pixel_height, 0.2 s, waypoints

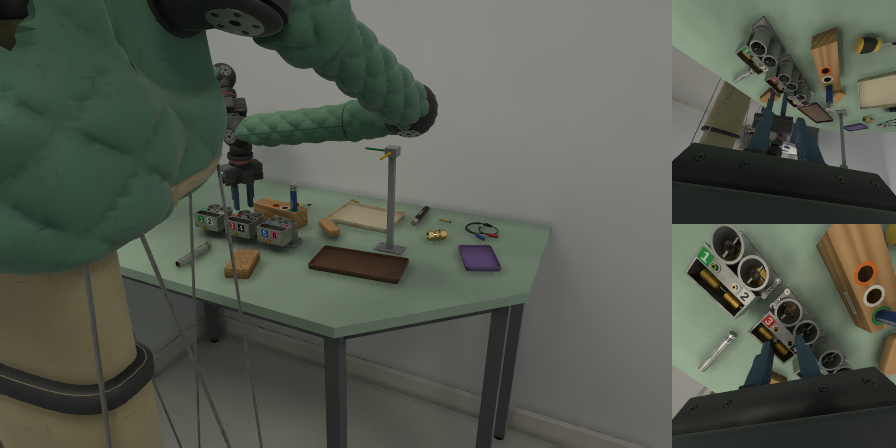R -270 549 1406, -3 100 4, 84 0 55, 30. L -317 398 1577, 21 75 -62, 95 0 31, 30. Base. Camera 658, -1 40 92, 100 1 0

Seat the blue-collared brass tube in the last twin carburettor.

R256195133495523497500 L232136260500500500500 B500500500
